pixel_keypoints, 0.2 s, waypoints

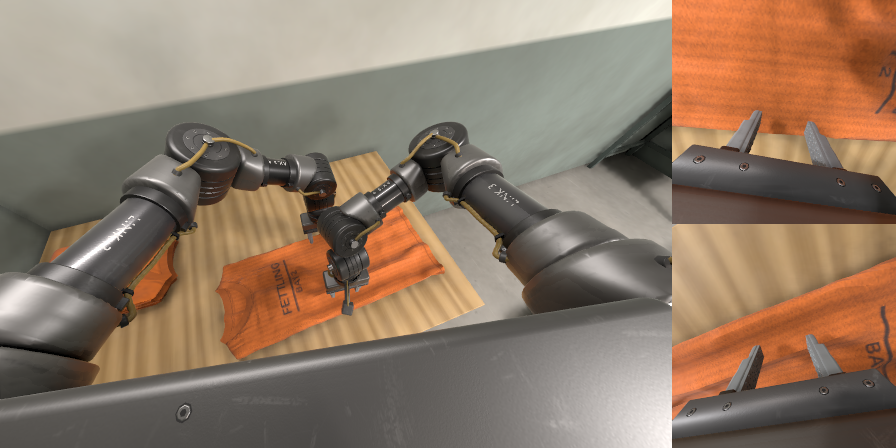R 25 192 670, 0 56 83, -97 19 -13, 60. L -48 44 770, 0 56 83, -97 20 -14, 60. Base. Head -8 56. Camera 708, 0 -56 -83

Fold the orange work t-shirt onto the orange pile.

R509578517521595515494605514 L483490515473525513496517513 B500500500 E501500
